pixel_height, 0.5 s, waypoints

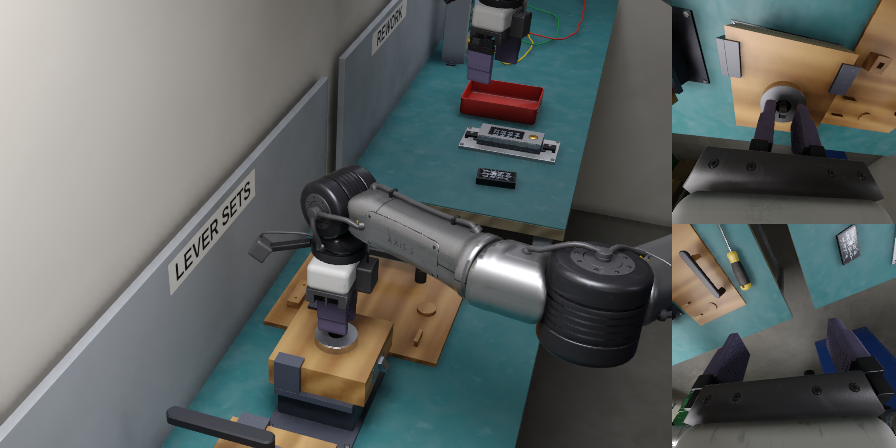R 270 548 1375, 0 100 0, 55 0 84, 94. L 21 721 928, 0 100 0, 32 0 95, 22. Camera 861, 1 53 85, 100 -3 0

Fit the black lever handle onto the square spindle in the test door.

R492063313 L398233158500501500520
